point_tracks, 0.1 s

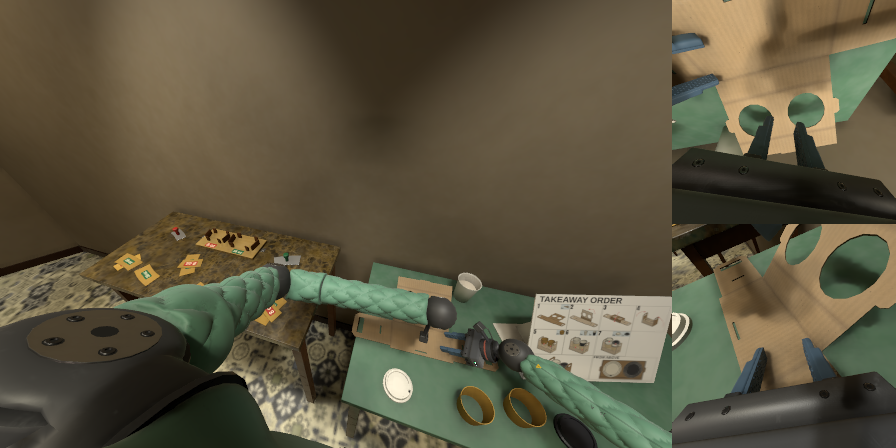R 407 435 826, -65 20 73, 56 -52 64, 50. L 321 309 822, 16 30 94, -78 -55 30, 29. Base. Camera 876, 0 -78 -63
0: (482.1, 347.9, 0.738)
1: (442.8, 349.4, 0.804)
2: (447.6, 333.0, 0.849)
10: (430.6, 309.4, 0.709)
11: (416.6, 302.7, 0.830)
12: (428.7, 311.6, 0.815)
base: (0.000, 0.000, 0.000)

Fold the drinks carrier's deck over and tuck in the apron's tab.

0: (480.7, 349.2, 0.743)
1: (441.9, 350.8, 0.809)
2: (446.7, 334.4, 0.854)
10: (429.0, 299.4, 0.725)
11: (416.1, 296.1, 0.845)
12: (426.5, 305.8, 0.828)
